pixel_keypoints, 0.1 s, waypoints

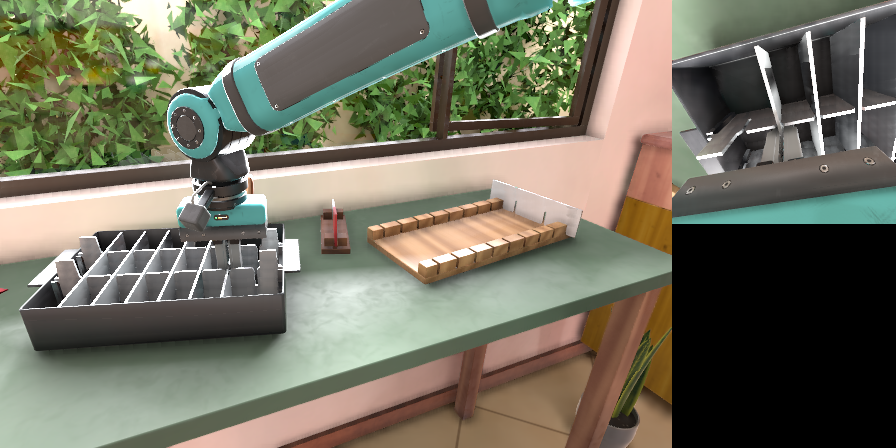R -151 79 586, 0 91 41, -99 5 -11, 2. Camera 1103, 0 -91 -41

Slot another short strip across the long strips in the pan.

R387466501410580503382582500
